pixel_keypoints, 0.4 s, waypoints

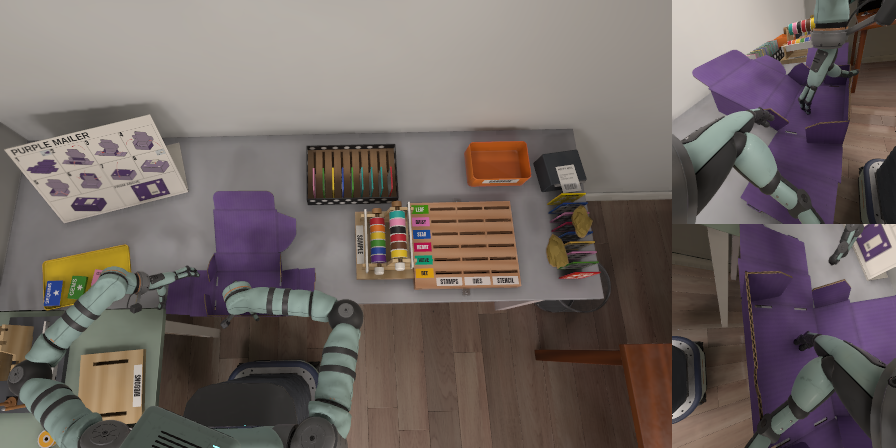R -270 250 1359, 28 57 77, -55 -56 62, 81, tips 13 -31 88, 18 110 89, 3 111 91. L -467 206 1322, 30 60 74, -70 66 -25, 81, tips 13 31 89, 18 -110 89, 4 -110 91. Base. Camera 2206, -1 -27 -96

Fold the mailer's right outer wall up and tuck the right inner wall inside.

R395592507421636504407605505t497501501i500501500m503500502 L325558506343609498363567505t500499500i500500500m499500500 B500500500
